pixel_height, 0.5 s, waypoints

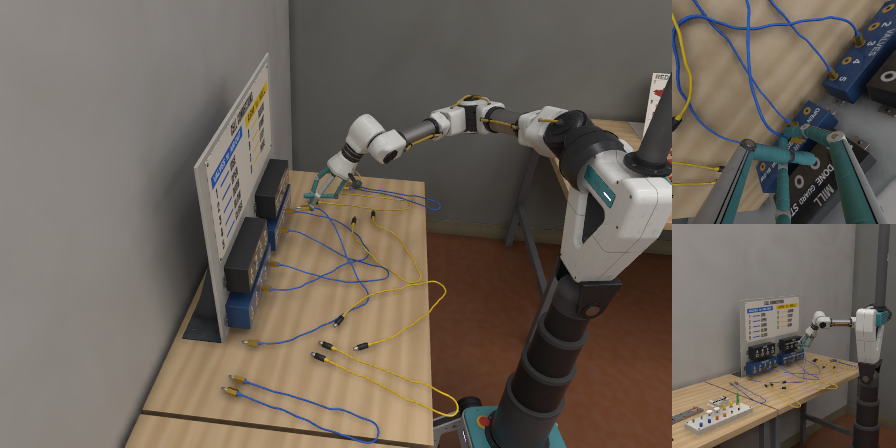R -40 914 1268, -50 87 -2, -87 -50 -3, 24, tips 0 41 169, 7 1 198, -7 2 198. Base. Camera 1052, 2 61 79, 100 -3 0

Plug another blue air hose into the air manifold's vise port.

R308220049500500500520t500500500i472495488m529499488 B500500500
